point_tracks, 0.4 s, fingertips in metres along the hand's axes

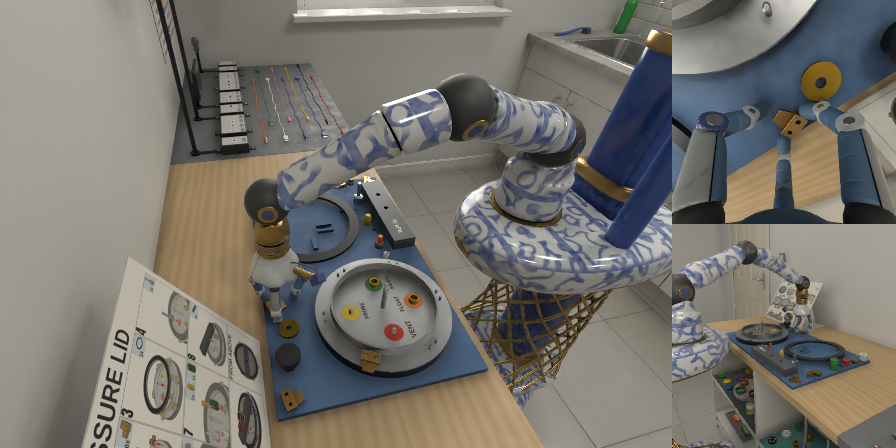R -114 158 758, -2 77 64, -83 34 -44, 42, tips 0 -29 146, 25 14 147, -26 14 147. Base. Camera 639, 3 -76 -64
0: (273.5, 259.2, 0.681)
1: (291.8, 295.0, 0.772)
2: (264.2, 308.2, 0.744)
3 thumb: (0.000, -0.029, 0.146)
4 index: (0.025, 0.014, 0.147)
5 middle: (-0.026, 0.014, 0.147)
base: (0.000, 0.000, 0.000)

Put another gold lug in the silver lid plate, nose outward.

0: (273.5, 259.1, 0.682)
1: (286.6, 297.3, 0.766)
2: (269.7, 305.5, 0.750)
3 thumb: (0.000, -0.022, 0.144)
4 index: (0.015, 0.009, 0.144)
5 middle: (-0.016, 0.009, 0.143)
